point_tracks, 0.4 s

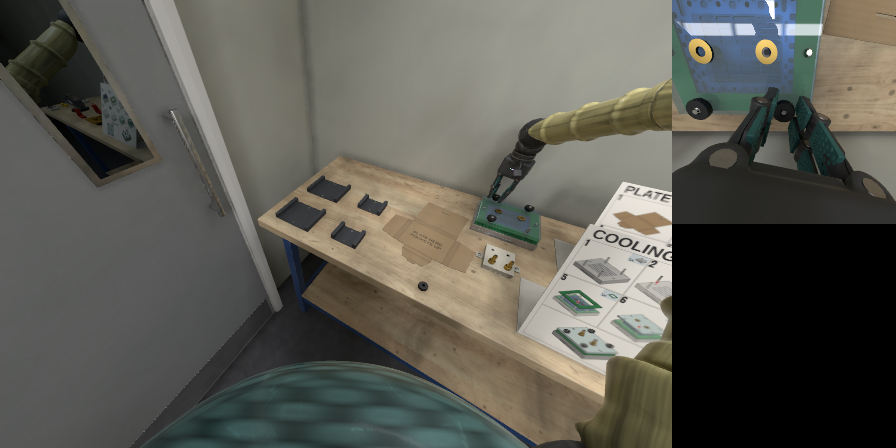R 617 -113 850, 0 71 70, -66 -53 54, 25. Base. Camera 597, 0 -72 -70
0: (515.3, 164.9, 0.766)
1: (503.7, 195.8, 0.838)
2: (491.4, 190.5, 0.862)
base: (0.000, 0.000, 0.000)

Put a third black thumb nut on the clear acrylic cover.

0: (515.4, 164.7, 0.766)
1: (499.0, 196.1, 0.837)
2: (496.3, 190.1, 0.864)
